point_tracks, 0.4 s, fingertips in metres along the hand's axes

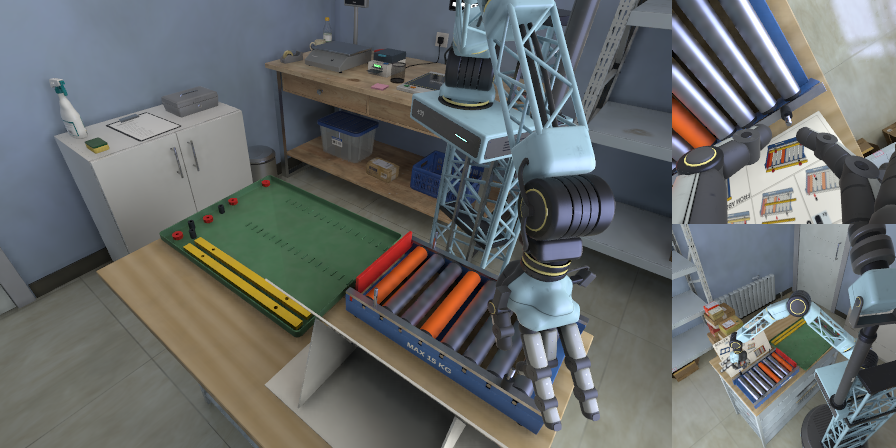R 298 213 643, 2 85 53, 24 51 -82, 27, tips 0 -26 176, 30 123 158, 0 24 178, -30 122 160. Base. Camera 715, 0 -80 -60
0: (531.7, 297.0, 0.579)
1: (505.2, 339.7, 0.662)
2: (523.0, 362.0, 0.623)
3 thumb: (0.000, -0.026, 0.176)
4 index: (0.030, 0.123, 0.158)
5 middle: (0.000, 0.024, 0.178)
6 ring: (-0.030, 0.122, 0.160)
base: (0.000, 0.000, 0.000)

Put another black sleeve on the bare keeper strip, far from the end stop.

0: (469.5, 256.3, 0.614)
1: (452.1, 300.8, 0.699)
2: (463.9, 320.5, 0.659)
4 index: (0.030, 0.124, 0.157)
6 ring: (-0.030, 0.124, 0.158)
